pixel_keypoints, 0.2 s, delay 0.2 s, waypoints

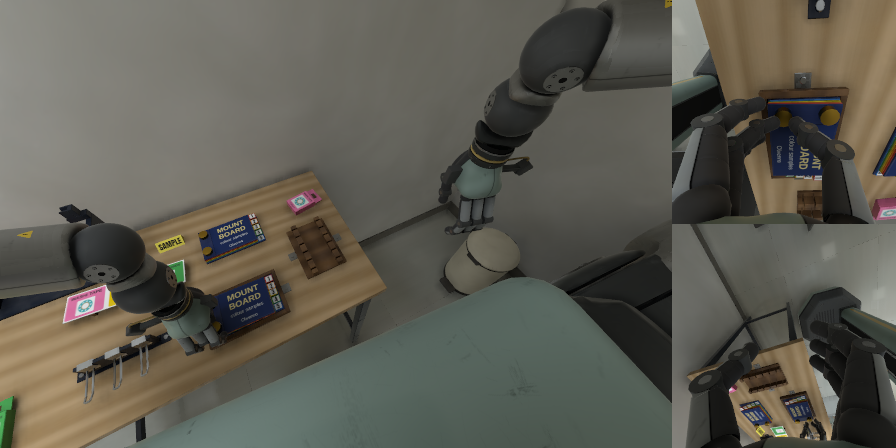R 245 -26 536, 0 57 82, 20 81 -56, 60, tips 0 -39 145, 23 38 146, 0 38 146, -23 38 146. L -280 225 566, 0 57 82, -34 -77 54, 9, tips 0 15 146, 23 -29 147, 0 -12 147, -23 -29 146. Base. Head -22 55. Camera 654, 0 -57 -82

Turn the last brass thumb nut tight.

R641418497606458501624506494t500500500i500500500m500500500r500501500 L347626489372644486376655496t500497498i500499500m500500500r500500500 B500500500
